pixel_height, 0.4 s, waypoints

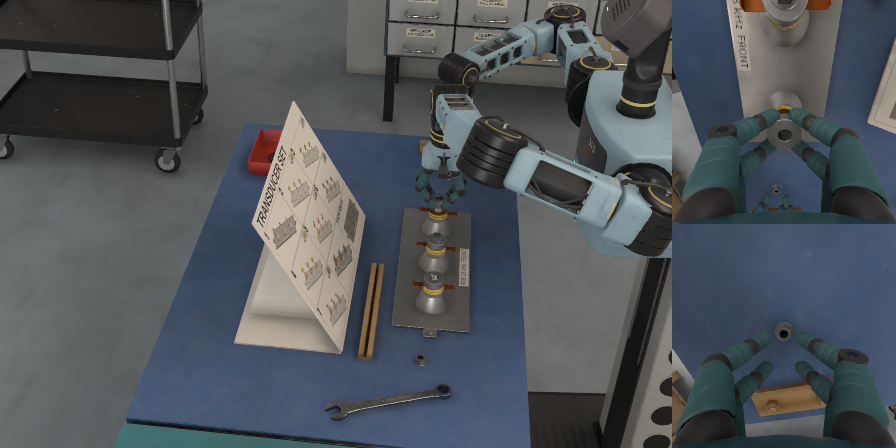R 275 1132 1849, 0 100 0, -95 0 32, 25, tips 19 -21 131, 19 21 131, -19 21 131, -19 -20 131. L 228 1082 1622, 0 100 0, -99 0 12, 8, tips 20 12 129, 19 -12 129, -19 -15 130, -19 15 130. Base. Camera 1164, 1 58 82, 100 -2 0

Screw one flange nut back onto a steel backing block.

R449166016500501500501t500500500i500500500m500500500r500500500 L438204067500500500493t499493497i500511496m500513495r500487495 B500500500
